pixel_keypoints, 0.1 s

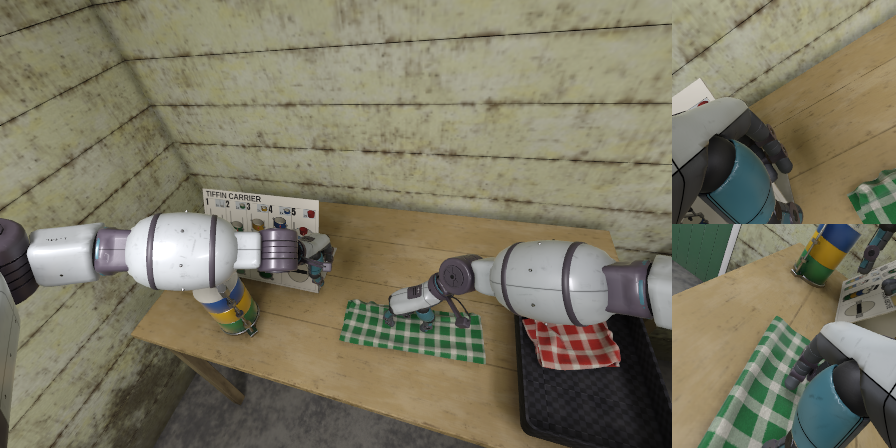R 195 272 869, 14 71 69, -96 -7 26, 42, tips 21 16 153, 21 103 155, 8 54 93. L -36 129 868, 15 70 69, -24 71 -67, 36, tips 21 -30 153, 30 -86 155, 6 -86 154. Base. Camera 858, -15 -70 -70

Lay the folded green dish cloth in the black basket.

R571615509580652510561648507t500502500i500496500m500500500 L477526500483580503489559497t500501500i500500500m500500500 B500500500
